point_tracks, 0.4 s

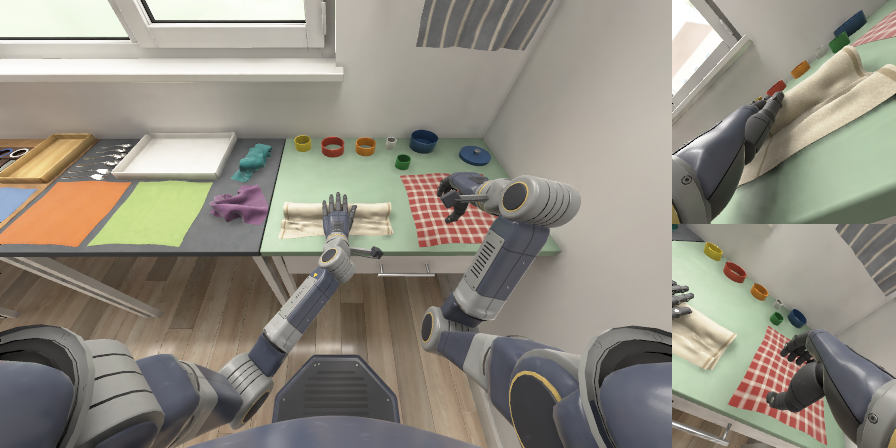R 274 -46 558, 0 43 90, 0 -90 43, 60, tips 15 9 124, 21 84 126, 4 84 125, -13 85 122, -28 87 109. L 18 10 745, 1 13 99, 1 99 -13, 29, tips 55 -105 74, 27 -144 97, 4 -153 102, -18 -145 98, -40 -123 85. Base. Head 0 53. Camera 1379, 0 -61 -80
0: (471.5, 174.4, 0.450)
1: (448.5, 218.8, 0.541)
2: (441.9, 191.0, 0.575)
3: (0.015, 0.009, 0.124)
4: (0.021, 0.084, 0.126)
5: (0.004, 0.084, 0.125)
6: (-0.013, 0.085, 0.122)
7: (-0.028, 0.087, 0.109)
10: (341.3, 221.0, 0.626)
11: (340.6, 233.2, 0.742)
12: (340.4, 218.6, 0.748)
13: (0.055, -0.105, 0.074)
14: (0.027, -0.144, 0.097)
15: (0.004, -0.153, 0.102)
16: (-0.018, -0.145, 0.098)
17: (-0.040, -0.123, 0.085)
base: (0.000, 0.000, 0.000)
head: (0.002, 0.919)

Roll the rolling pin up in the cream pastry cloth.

0: (471.5, 174.4, 0.450)
1: (448.5, 218.7, 0.542)
2: (441.9, 191.0, 0.576)
10: (341.1, 219.1, 0.633)
11: (340.3, 232.0, 0.749)
12: (340.2, 216.9, 0.755)
13: (0.055, -0.103, 0.075)
14: (0.027, -0.146, 0.095)
16: (-0.018, -0.145, 0.097)
